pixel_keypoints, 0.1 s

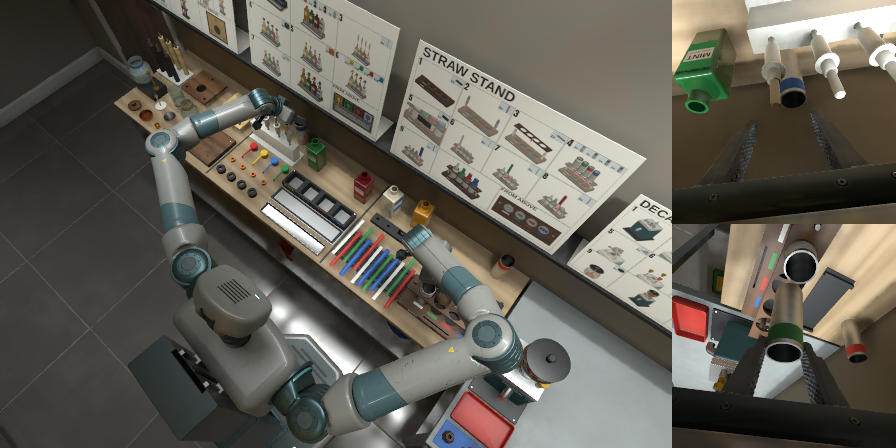R 354 190 1308, 52 56 64, 39 -82 41, 47. L -149 -412 1670, 39 -3 92, -77 -57 30, 74. Base. Camera 1488, -2 -46 -89

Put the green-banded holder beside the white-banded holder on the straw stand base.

R600566503611609504617584501 L445330501 B500500500
